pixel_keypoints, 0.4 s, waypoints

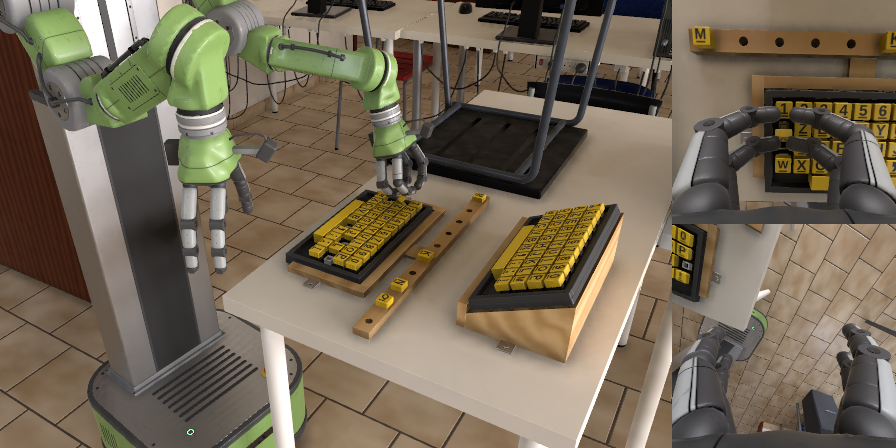R -155 11 860, 5 85 52, -11 52 -85, 126, tips 18 -74 147, 18 74 147, -18 74 147, -18 -74 147. L 146 -62 1265, 31 89 33, -55 45 -71, 7, tips 18 12 130, 18 -11 131, -18 -11 130, -18 11 131. Base. Camera 653, -4 -86 -51

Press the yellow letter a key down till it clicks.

R372390500 L550369505564456508568449504t500498499i500503499m500503498r500497498 B500500500
